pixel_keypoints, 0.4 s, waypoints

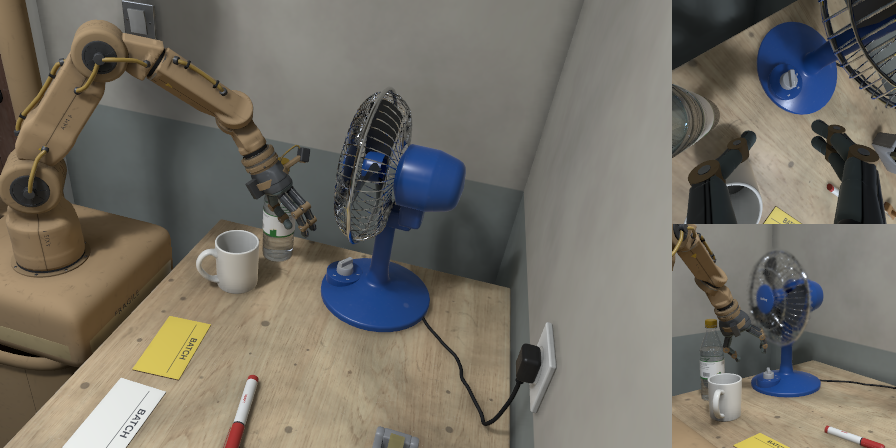R -71 2 966, 43 81 40, 57 10 -81, 55, tips 0 -36 122, 10 34 123, -10 35 123. Camera 651, 9 -85 -52

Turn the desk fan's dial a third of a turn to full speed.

R427410496447492498470499494t500499500i500501500m500500500
